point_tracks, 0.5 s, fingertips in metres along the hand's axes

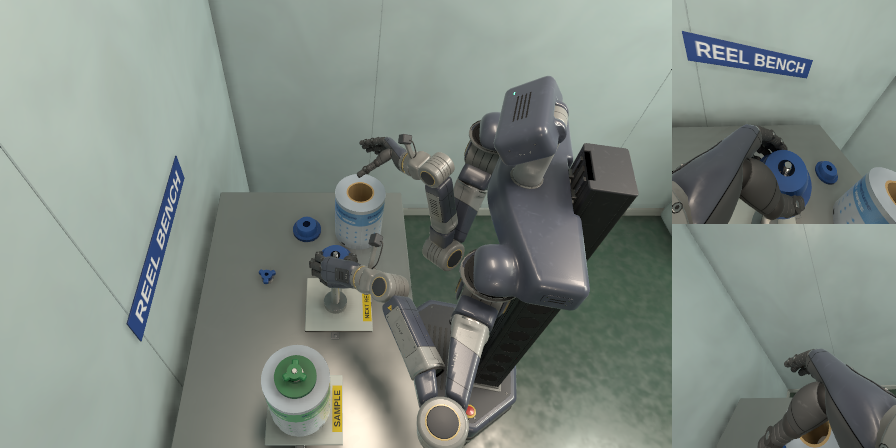R 74 -182 1320, -85 23 47, 11 -79 60, 96, tips 15 -12 123, 21 106 124, 4 106 125, -13 107 122, -28 104 102. L -2 85 1246, -3 -21 98, 100 0 3, 69, tips 15 -6 124, 21 -86 125, 4 -93 126, -13 -95 121, -27 -86 109. Base. Camera 1311, 0 -61 -79
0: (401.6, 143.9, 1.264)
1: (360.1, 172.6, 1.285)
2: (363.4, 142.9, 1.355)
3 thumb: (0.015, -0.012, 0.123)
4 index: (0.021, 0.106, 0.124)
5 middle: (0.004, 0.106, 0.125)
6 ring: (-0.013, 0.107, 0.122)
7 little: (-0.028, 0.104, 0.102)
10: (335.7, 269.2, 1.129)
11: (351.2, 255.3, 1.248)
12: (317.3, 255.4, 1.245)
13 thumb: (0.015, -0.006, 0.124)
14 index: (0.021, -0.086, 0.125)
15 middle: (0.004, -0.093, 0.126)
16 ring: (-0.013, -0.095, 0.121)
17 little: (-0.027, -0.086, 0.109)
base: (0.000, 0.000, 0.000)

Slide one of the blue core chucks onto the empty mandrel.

0: (401.7, 143.9, 1.264)
1: (360.2, 172.6, 1.286)
2: (363.5, 142.9, 1.355)
10: (335.3, 279.2, 1.164)
11: (347.6, 264.9, 1.283)
12: (320.1, 264.9, 1.281)
13 thumb: (0.016, -0.038, 0.120)
14 index: (0.020, -0.066, 0.123)
15 middle: (0.004, -0.086, 0.125)
16 ring: (-0.011, -0.088, 0.122)
